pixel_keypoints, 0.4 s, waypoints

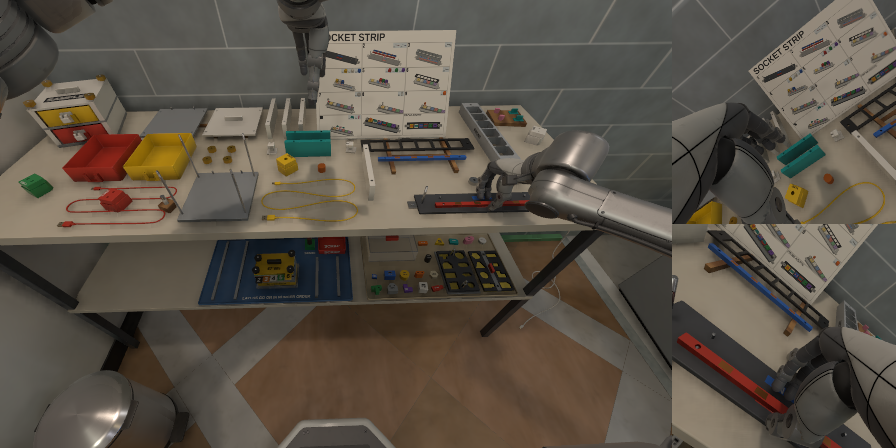R 378 -60 702, 3 64 77, -7 -77 64, 23, tips 15 31 134, 26 70 135, 7 70 136, -11 43 71. L -36 -270 542, 0 66 75, 3 75 -66, 104, tips 9 10 133, 25 -112 135, 7 -113 135, -11 -113 131. Base. Camera 1367, 0 -66 -75

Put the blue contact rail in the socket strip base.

R683367431662442443655426438t500500500i500501500m500500499r500501499 L476172500480310499481269500 B500500500
